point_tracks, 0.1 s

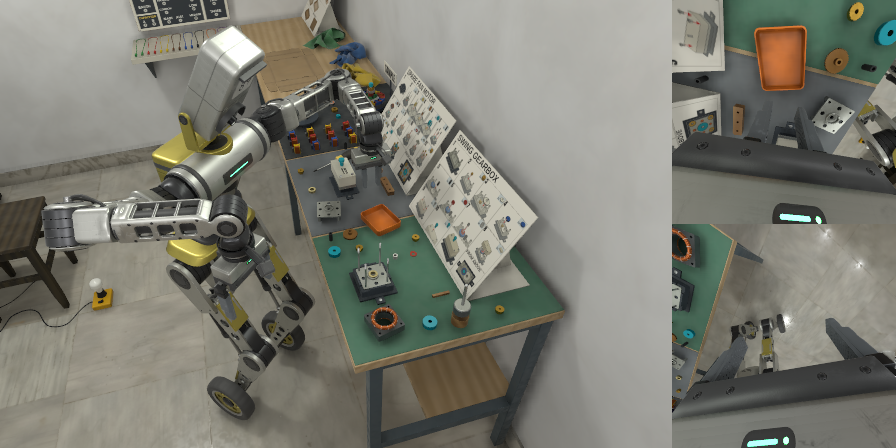R -178 141 995, 5 74 67, -50 60 -62, 110. L 110 -130 1510, 5 74 67, -96 21 -16, 32. Base. Camera 1055, -5 -74 -67
0: (237.3, 250.5, 0.915)
1: (266.8, 270.6, 1.036)
2: (228.0, 314.2, 0.955)
10: (370.0, 148.7, 1.429)
11: (362.3, 182.9, 1.506)
12: (378.2, 179.6, 1.514)
base: (0.000, 0.000, 0.000)

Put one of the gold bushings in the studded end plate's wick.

0: (237.3, 250.4, 0.915)
1: (266.8, 270.6, 1.036)
2: (227.9, 314.1, 0.955)
10: (369.7, 140.1, 1.482)
11: (362.1, 173.5, 1.558)
12: (377.4, 170.4, 1.566)
